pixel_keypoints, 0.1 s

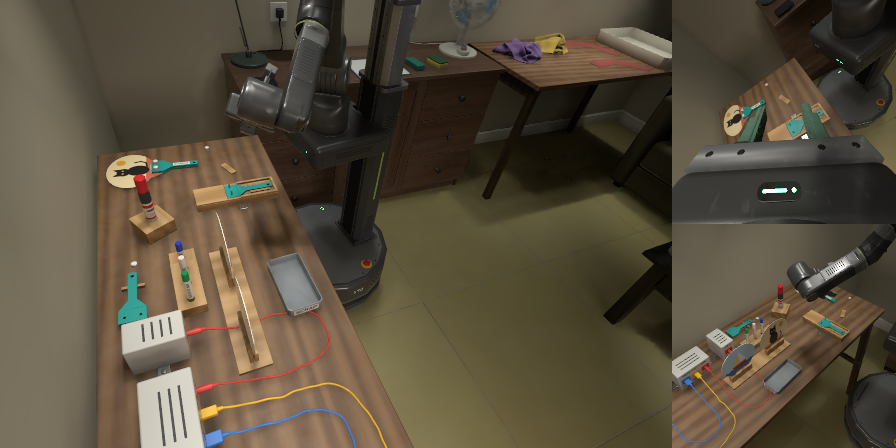R -209 -250 958, -28 -10 95, 91 29 30, 50. Base. Camera 781, 9 -72 -69

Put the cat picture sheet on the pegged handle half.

R409330496404342509428358494 B500500500
